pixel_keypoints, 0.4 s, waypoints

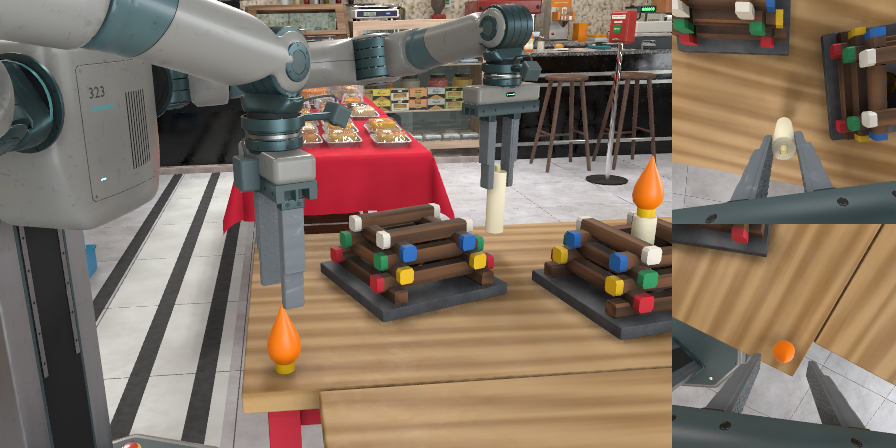R -65 73 775, 2 95 30, 42 26 -87, 66. L 283 -77 1153, 2 95 30, -90 15 -40, 31. Base. Camera 1213, -2 -95 -30

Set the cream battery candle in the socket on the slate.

R440443499 L613260401601375405622372403 B500500500
